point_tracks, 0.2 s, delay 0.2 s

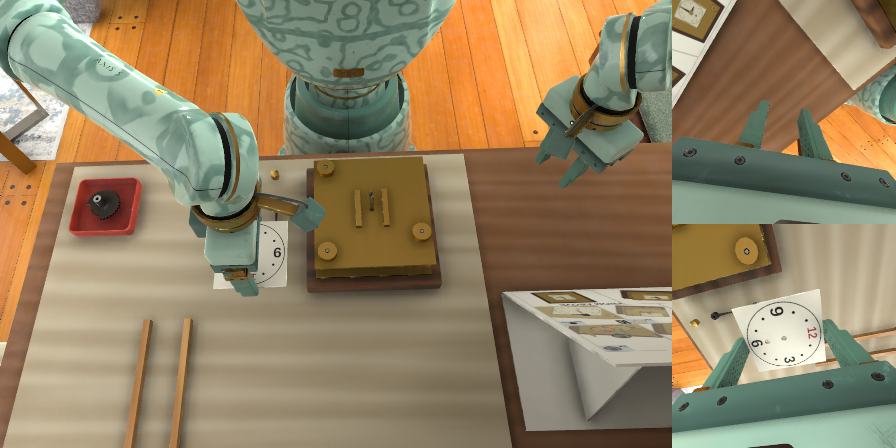R -107 34 602, 1 44 90, 3 90 -44, 89. L 307 -80 669, 2 44 90, -52 -76 39, 36. Base. Camera 706, -3 -44 -90
0: (229.8, 205.3, 0.494)
1: (251.9, 211.8, 0.626)
2: (247.4, 292.2, 0.578)
10: (595.4, 109.5, 0.561)
11: (541.4, 151.7, 0.680)
12: (569.6, 180.5, 0.658)
base: (0.000, 0.000, 0.000)

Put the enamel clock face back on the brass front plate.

0: (310.7, 163.2, 0.515)
1: (316.1, 180.7, 0.644)
2: (316.9, 249.0, 0.601)
10: (595.4, 109.4, 0.561)
11: (541.4, 151.7, 0.679)
12: (569.6, 180.4, 0.658)
